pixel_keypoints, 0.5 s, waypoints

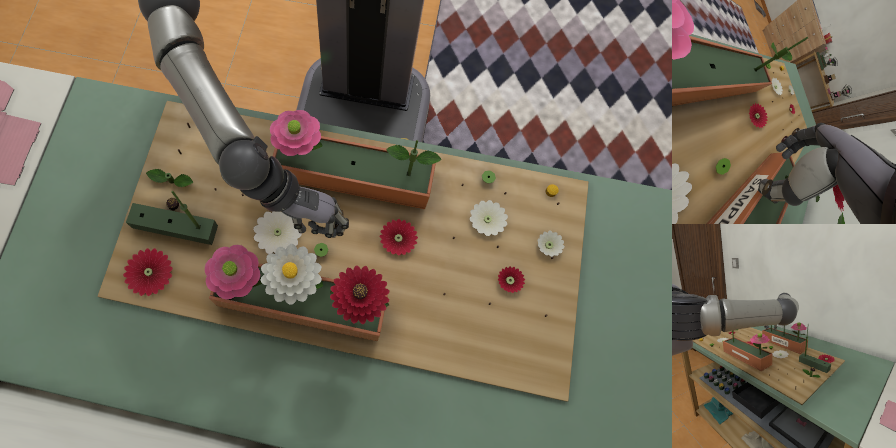R -30 7 987, 1 56 83, 100 3 -3, 39, tips 13 14 104, 20 66 105, 6 65 105, -8 34 56. Base. Camera 1859, -1 -32 -95

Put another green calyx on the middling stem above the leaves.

R479492561465521570501532567t500500500i500501500m500500500r500500500 B500500500
